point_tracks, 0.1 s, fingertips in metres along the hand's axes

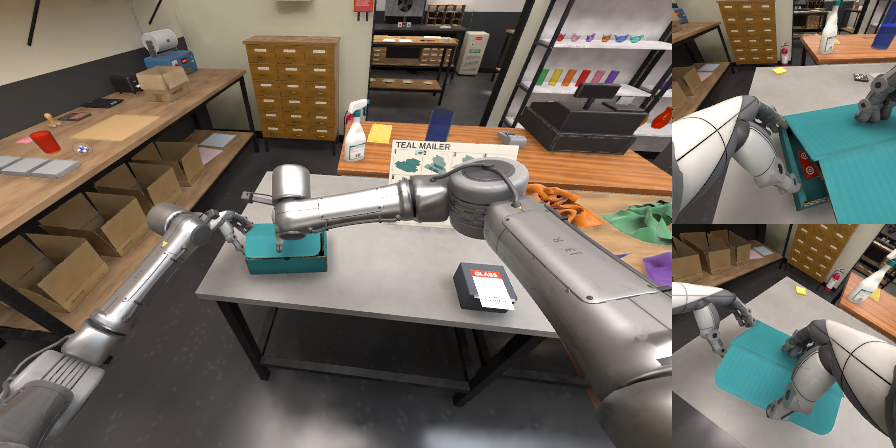R -154 31 720, -22 82 53, -5 -55 83, 86, tips 10 0 133, 25 103 135, 7 101 135, -11 103 131. L -271 45 804, 53 62 58, 11 62 -77, 82, tips 11 -1 134, 27 -97 136, 6 -102 135, -11 -103 132. Base. Head 3 42. Camera 665, 0 -74 -68
0: (283.8, 196.0, 0.656)
1: (276.2, 246.2, 0.676)
2: (281.3, 223.4, 0.765)
3 thumb: (0.010, 0.000, 0.133)
4 index: (0.025, 0.103, 0.135)
5 middle: (0.007, 0.101, 0.135)
6 ring: (-0.011, 0.103, 0.131)
10: (215.6, 212.6, 0.735)
11: (244.1, 249.3, 0.765)
12: (249.1, 227.0, 0.844)
13 thumb: (0.011, -0.001, 0.134)
14 index: (0.027, -0.097, 0.136)
15 middle: (0.006, -0.102, 0.135)
16 ring: (-0.011, -0.103, 0.132)
base: (0.000, 0.000, 0.000)
head: (0.051, 0.740)

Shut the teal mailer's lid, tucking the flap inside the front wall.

0: (285.4, 197.5, 0.674)
1: (278.5, 245.2, 0.704)
2: (282.7, 220.7, 0.788)
3 thumb: (0.010, -0.001, 0.133)
5 middle: (0.007, 0.101, 0.136)
10: (217.5, 215.5, 0.742)
11: (245.6, 252.3, 0.770)
12: (250.4, 229.2, 0.852)
13 thumb: (0.011, 0.001, 0.134)
14 index: (0.025, -0.101, 0.136)
15 middle: (0.006, -0.103, 0.135)
